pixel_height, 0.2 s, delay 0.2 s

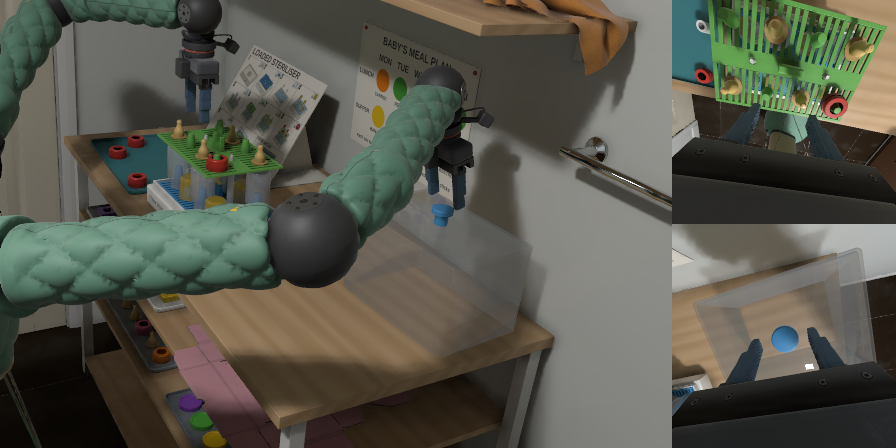R 261 554 1354, 22 97 13, 53 0 -85, 64. L -241 529 1625, 0 100 0, 51 0 -86, 64. Camera 798, 4 42 90, 99 -10 0

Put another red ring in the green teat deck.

R445194244 L176099264501500500500
